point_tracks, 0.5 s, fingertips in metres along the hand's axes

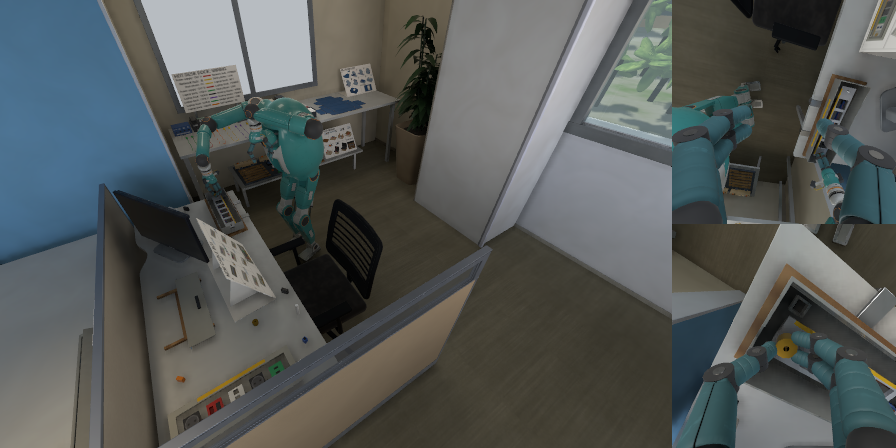R -765 -190 1772, 2 75 66, 93 23 -29, 13, tips 0 -15 145, 12 16 146, -12 15 146. L -387 -349 1464, 2 76 65, -75 45 -49, 73, tips 0 46 145, 12 -44 147, -12 -44 147. Base. Camera 1815, -3 -75 -66
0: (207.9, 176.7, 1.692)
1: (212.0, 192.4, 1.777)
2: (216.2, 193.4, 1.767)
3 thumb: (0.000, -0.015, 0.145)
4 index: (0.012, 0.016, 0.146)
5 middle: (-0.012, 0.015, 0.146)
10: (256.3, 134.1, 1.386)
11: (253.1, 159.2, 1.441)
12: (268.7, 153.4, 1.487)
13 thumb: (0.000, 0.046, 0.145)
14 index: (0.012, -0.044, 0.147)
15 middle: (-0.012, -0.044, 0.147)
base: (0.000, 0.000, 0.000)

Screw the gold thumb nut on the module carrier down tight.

0: (208.0, 176.7, 1.692)
1: (210.1, 191.9, 1.781)
2: (218.4, 194.0, 1.762)
3 thumb: (0.000, -0.034, 0.145)
4 index: (0.012, 0.031, 0.147)
5 middle: (-0.012, 0.030, 0.147)
10: (256.4, 134.1, 1.386)
11: (253.1, 159.2, 1.441)
12: (268.8, 153.3, 1.488)
13 thumb: (0.000, 0.046, 0.146)
14 index: (0.012, -0.045, 0.147)
15 middle: (-0.012, -0.045, 0.147)
